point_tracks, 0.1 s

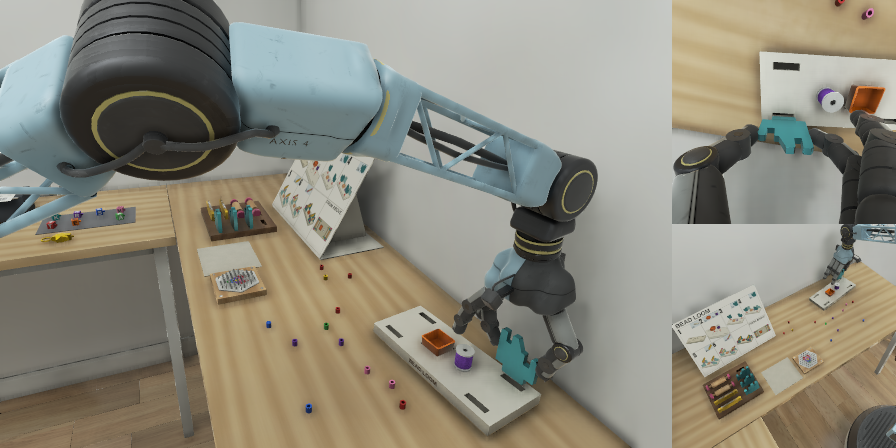R 285 194 667, 6 89 44, -53 -35 77, 63, tips 0 -45 176, 30 95 176, 0 42 178, -30 98 175. Base. Camera 529, 2 -92 -40
0: (529.3, 283.7, 0.613)
1: (542.5, 363.9, 0.634)
2: (496.4, 333.1, 0.699)
3: (0.000, -0.045, 0.176)
4: (0.030, 0.095, 0.176)
5: (0.000, 0.042, 0.178)
6: (-0.030, 0.098, 0.175)
base: (0.000, 0.000, 0.000)

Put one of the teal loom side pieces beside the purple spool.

0: (529.0, 286.6, 0.614)
1: (537.8, 363.6, 0.641)
2: (500.0, 338.2, 0.694)
3: (0.000, -0.021, 0.171)
4: (0.030, 0.094, 0.176)
5: (0.000, 0.006, 0.168)
6: (-0.030, 0.099, 0.175)
